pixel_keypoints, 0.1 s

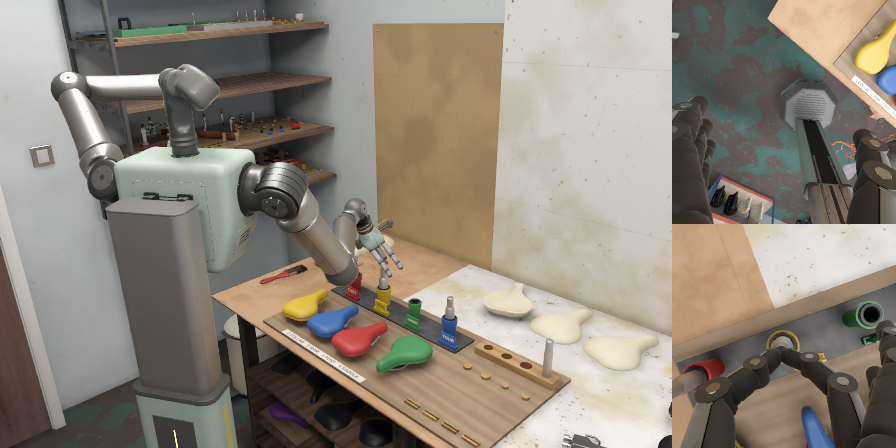R 164 134 2033, 42 78 46, 42 28 -86, 0, tips 0 -12 144, 23 86 141, 0 5 146, -23 85 141. L -490 -155 1898, 5 93 36, 95 6 -29, 126, tips 0 76 145, 23 -74 147, 0 -74 147, -23 -74 147. Base. Camera 1059, -5 -93 -36

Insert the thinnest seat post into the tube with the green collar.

R538514487547549496556558478t500479501i500513491m500526501r500516490 L346375500371429500332427500 B500500500
